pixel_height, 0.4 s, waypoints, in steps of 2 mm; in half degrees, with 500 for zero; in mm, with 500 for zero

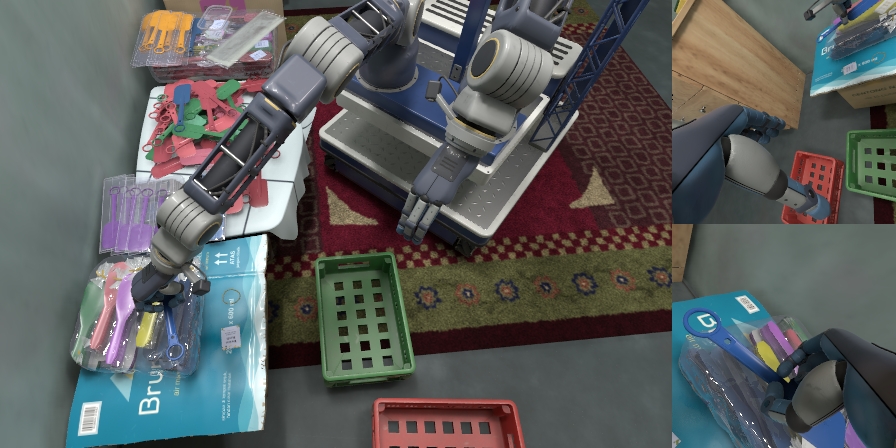R -313 686 248, 4 99 -15, -95 -1 -32, 4, tips 14 25 90, 15 47 91, 5 37 56, -8 35 50. L 129 492 333, 0 100 0, 64 0 77, 81, tips 13 9 104, 18 -87 105, 3 -88 105, -11 -88 102. Camera 1065, 0 85 53, 100 1 0

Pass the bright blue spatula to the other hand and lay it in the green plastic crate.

R185289198488472504497t500501499i500497498m500500500r500500500 L422208287500500500469t500483501i500517501m500517500r500518500
